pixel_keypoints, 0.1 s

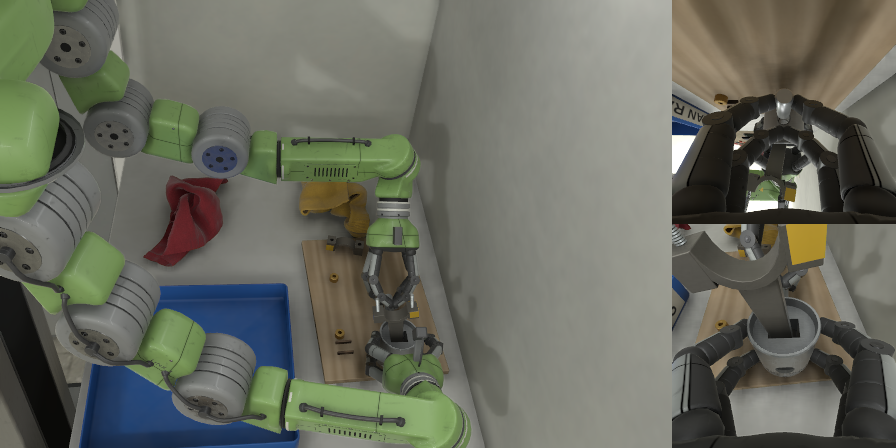R 106 210 1162, -12 -25 96, 99 2 13, 61, tips 19 -38 146, 18 39 146, -18 35 146, -18 -35 146. L 99 138 1226, -3 100 4, 99 2 13, 10, tips 19 13 146, 18 -14 146, -18 -5 145, -18 5 145. Base. Camera 1011, 10 -70 -71

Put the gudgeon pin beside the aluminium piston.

R577732499542681500579682499t500529492i500459486m500460485r500540485 L555515499559615497548615498t500473485i500538476m500534476r500466476 B500500500
